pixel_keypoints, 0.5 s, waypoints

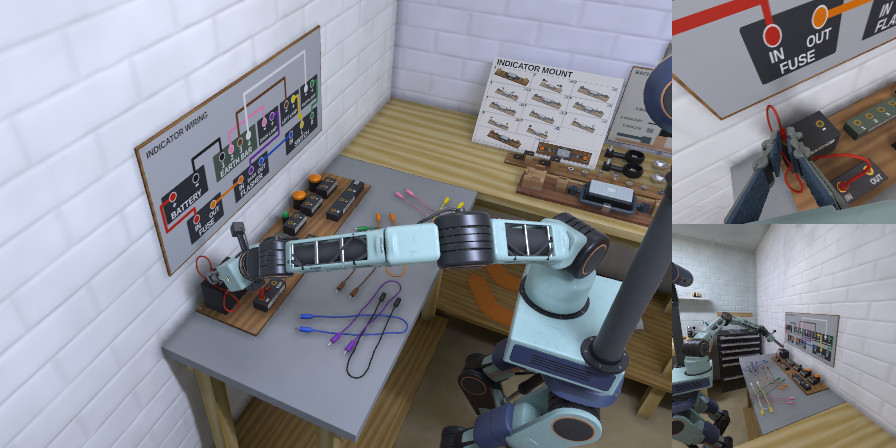R -275 116 1251, -58 17 80, 66 -48 58, 11. Base. Camera 1009, 0 -77 -63

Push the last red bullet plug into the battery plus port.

R404578513379592515387585510 B500500500
